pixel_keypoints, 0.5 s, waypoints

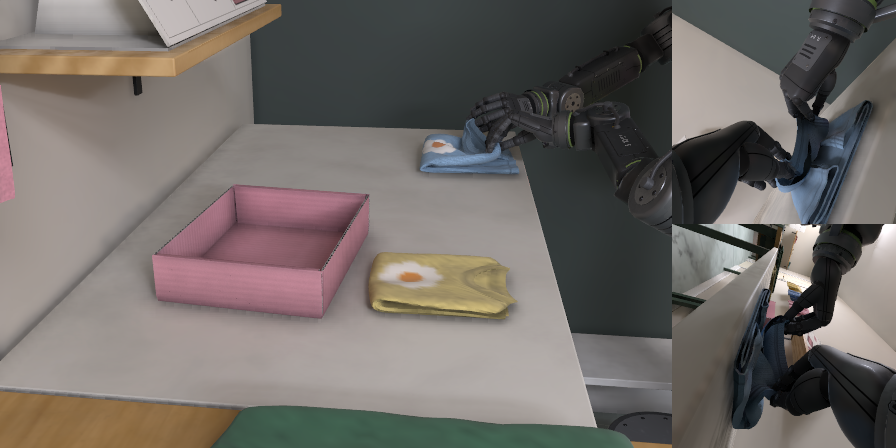R 264 -180 1481, -93 31 19, -21 -1 -98, 0, tips 13 32 105, 18 44 106, 5 45 107, -11 39 102, -23 40 91. L 282 -134 1393, -69 59 42, 55 80 -22, 0, tips 11 -38 105, 19 -44 106, 2 -41 106, -11 -38 102, -23 -40 92. Base. Camera 429, -1 -93 -37

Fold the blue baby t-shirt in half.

R699326500t506540474i497475487m499487492r500500500l500500500 L715327500t508459474i495526485m503512493r500500500l500499500 B500500500
